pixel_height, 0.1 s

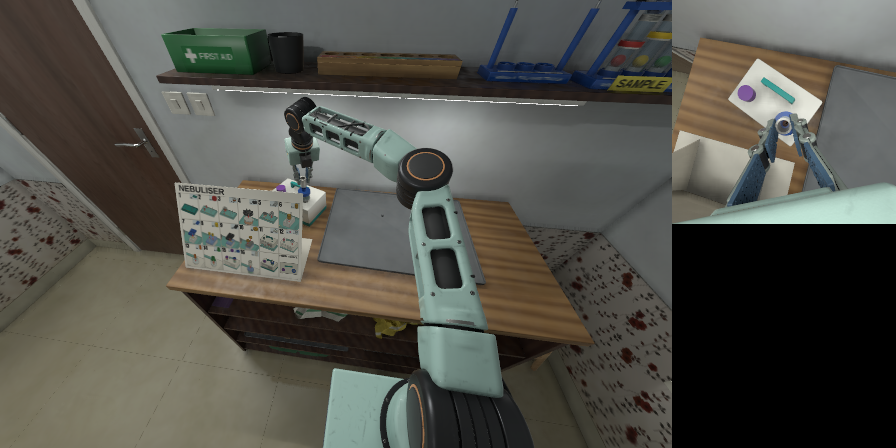R -122 479 698, -12 93 35, 94 -1 34, 22. Base. Camera 689, 0 72 69, 100 0 0

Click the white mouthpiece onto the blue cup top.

R302179204500500501478 B500500500
